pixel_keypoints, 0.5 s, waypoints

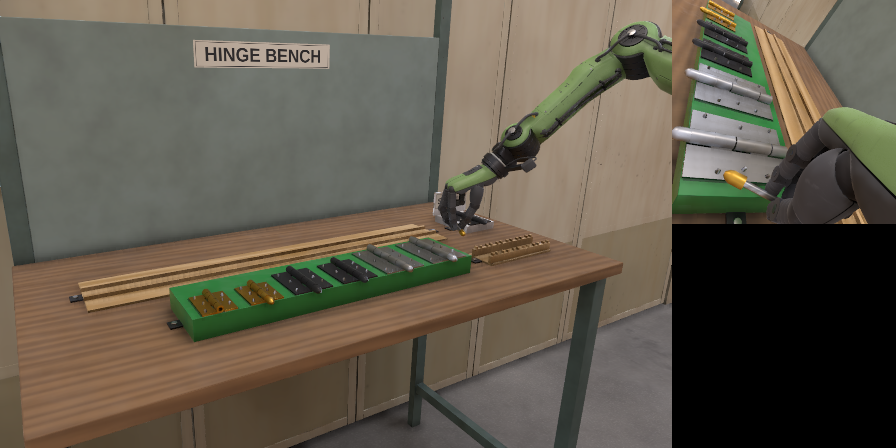R 270 -1 1192, -14 95 28, -99 -13 -6, 2, tips 15 38 124, 24 53 126, 7 55 125, -10 42 56. Base. Camera 431, 2 -96 -29

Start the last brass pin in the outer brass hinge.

R630420498620499499613497500t502511497i498493497m500497499r500500500 B500500500
